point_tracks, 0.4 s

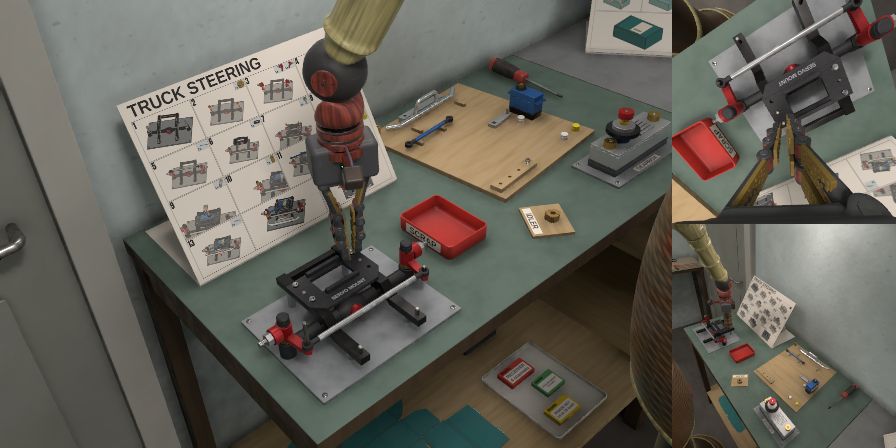R 20 25 1056, 8 79 61, -97 19 -13, 8. Base. Camera 1621, -7 -79 -61
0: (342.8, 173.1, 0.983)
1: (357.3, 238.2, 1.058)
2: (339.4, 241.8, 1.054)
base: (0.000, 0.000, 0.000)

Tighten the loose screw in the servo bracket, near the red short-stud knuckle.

0: (340.0, 174.0, 0.981)
1: (353.5, 235.9, 1.062)
2: (338.3, 246.5, 1.045)
